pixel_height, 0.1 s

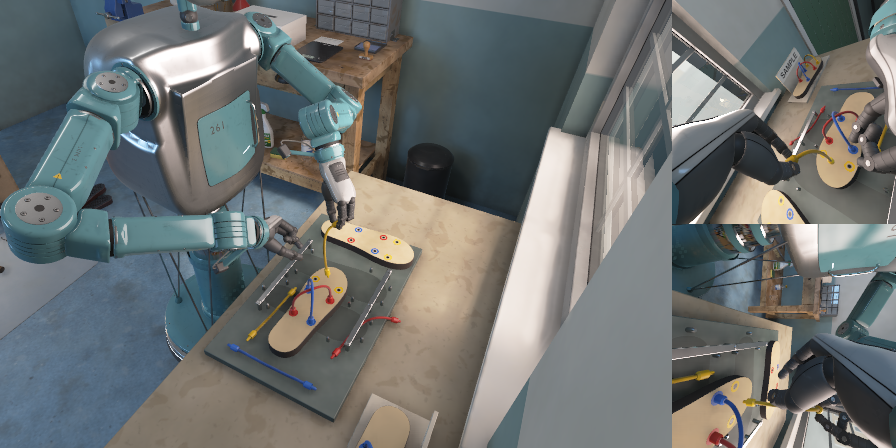R -64 679 690, 68 73 4, -6 0 100, 10, tips 15 30 124, 15 66 126, 6 44 74. L 22 615 720, 0 100 0, -55 0 84, 2, tips 16 -34 125, 16 -58 126, 6 -44 68. Base. Camera 817, 2 65 76, 100 -3 0

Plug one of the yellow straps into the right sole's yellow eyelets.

R299251133500500500501t500500500i501501500m500500500 L335220202500500500498t501495499i501505499m500500500
